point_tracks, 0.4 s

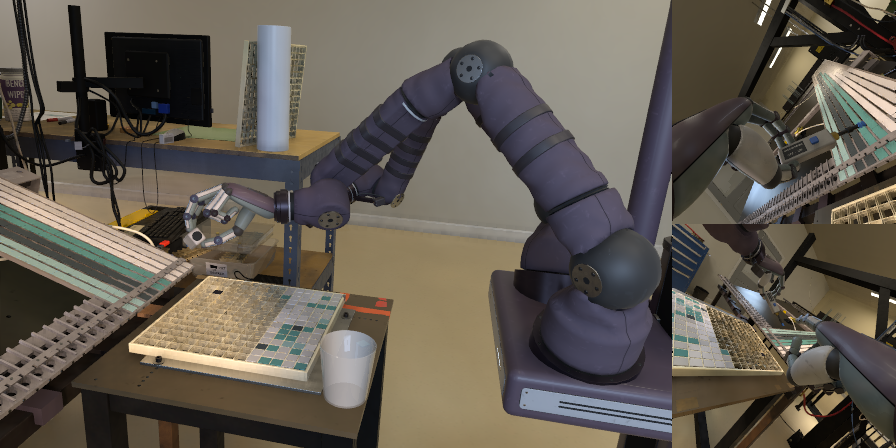R -75 32 1311, -48 87 -9, -63 -42 -66, 0, tips 26 84 92, 27 159 110, 5 31 67, -8 30 61, -22 30 56. L -255 17 1010, -78 62 -3, 61 78 12, 23, tips 15 -22 139, 24 -59 140, 6 -60 141, -9 -36 58, -23 -35 52. Camera 526, 5 -96 -29
0: (328.3, 193.6, 1.322)
1: (307.1, 238.0, 1.318)
2: (301.6, 234.7, 1.305)
3: (0.026, 0.084, 0.092)
4: (0.027, 0.159, 0.110)
5: (0.005, 0.031, 0.067)
6: (-0.008, 0.030, 0.061)
7: (-0.022, 0.030, 0.056)
10: (249.4, 192.5, 1.014)
11: (206.1, 241.0, 1.012)
12: (191.4, 223.2, 1.007)
13: (0.015, -0.022, 0.139)
14: (0.024, -0.059, 0.140)
15: (0.006, -0.060, 0.141)
16: (-0.009, -0.036, 0.058)
17: (-0.023, -0.035, 0.052)

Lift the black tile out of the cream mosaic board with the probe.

0: (328.2, 193.6, 1.321)
1: (307.0, 238.0, 1.317)
2: (301.5, 234.7, 1.304)
3: (0.026, 0.084, 0.094)
10: (255.4, 192.7, 1.039)
11: (204.2, 229.0, 1.038)
12: (198.2, 216.7, 1.045)
13: (0.018, -0.040, 0.135)
14: (0.022, -0.050, 0.137)
15: (0.006, -0.052, 0.138)
16: (-0.009, -0.037, 0.058)
